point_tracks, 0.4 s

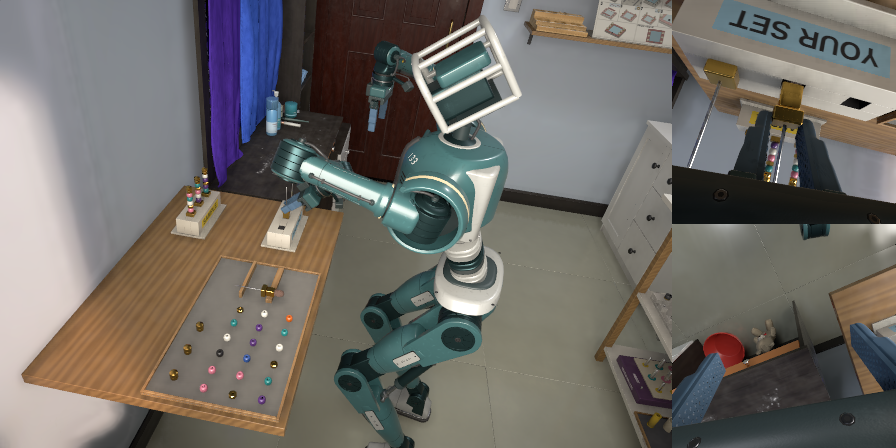R 130 -326 1521, -9 82 56, -34 50 -79, 110. L -145 -53 1438, -79 40 47, -17 59 -79, 23. Base. Camera 883, 10 -82 -57
0: (381.7, 82.4, 1.453)
1: (381.5, 113.1, 1.572)
2: (370.2, 126.9, 1.469)
10: (317.2, 187.6, 1.382)
11: (284.5, 209.2, 1.421)
12: (288.1, 201.2, 1.455)
base: (0.000, 0.000, 0.000)

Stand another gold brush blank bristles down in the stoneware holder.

0: (381.8, 82.4, 1.453)
1: (381.5, 113.1, 1.572)
2: (370.3, 126.9, 1.469)
10: (317.3, 189.0, 1.385)
11: (285.1, 209.8, 1.428)
12: (287.9, 203.5, 1.455)
